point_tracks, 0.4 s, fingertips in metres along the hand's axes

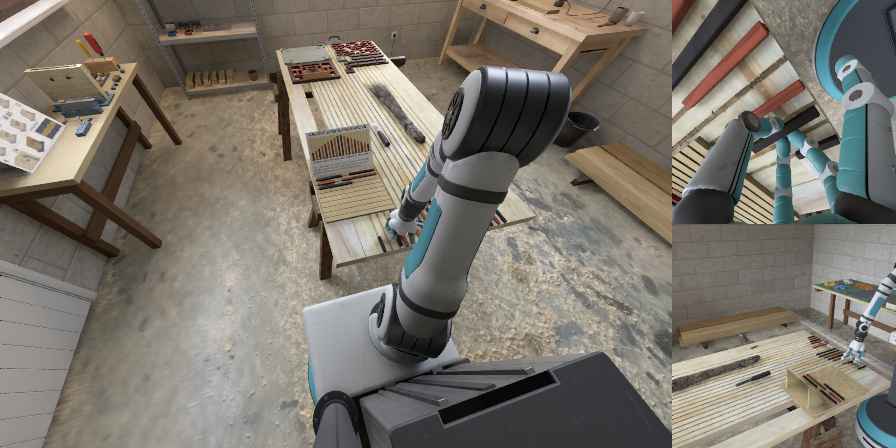R 240 41 885, 1 48 88, -97 22 -11, 11, tips 0 -15 146, 89 -28 145, 8 10 145, -8 10 144, -89 -29 145. Base. Head -15 56. Camera 1538, 0 -56 -83
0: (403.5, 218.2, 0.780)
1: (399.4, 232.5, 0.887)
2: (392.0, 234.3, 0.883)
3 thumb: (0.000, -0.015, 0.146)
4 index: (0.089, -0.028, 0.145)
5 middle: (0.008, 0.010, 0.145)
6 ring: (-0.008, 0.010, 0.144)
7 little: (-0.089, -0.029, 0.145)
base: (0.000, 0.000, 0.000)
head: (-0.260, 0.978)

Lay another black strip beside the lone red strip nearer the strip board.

0: (402.8, 219.3, 0.787)
1: (397.5, 233.7, 0.893)
2: (392.8, 234.8, 0.891)
3 thumb: (0.000, -0.007, 0.142)
5 middle: (0.008, 0.003, 0.142)
6 ring: (-0.008, 0.004, 0.142)
head: (-0.257, 0.978)
